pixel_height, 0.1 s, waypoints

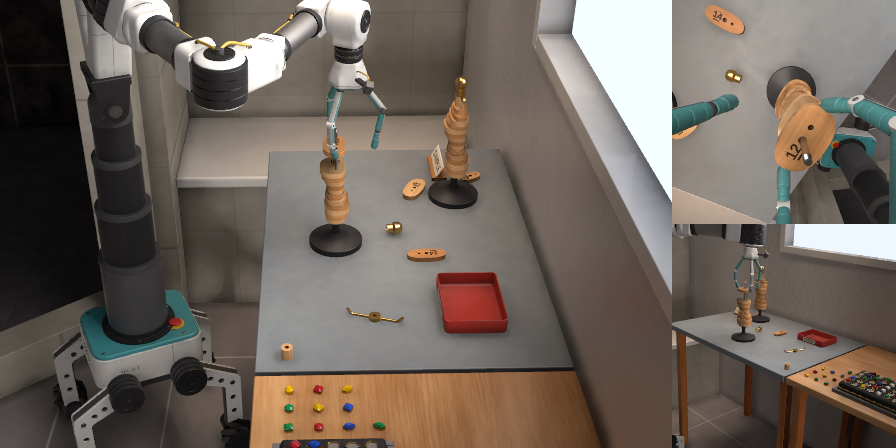R 23 1025 1912, -2 100 1, -100 -2 -1, 95, tips 0 -60 200, 44 24 199, -44 25 199. Base. Camera 1285, 0 54 84, 100 0 0

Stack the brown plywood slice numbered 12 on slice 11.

R345155229499501500486i475497497m525497497 B500500500
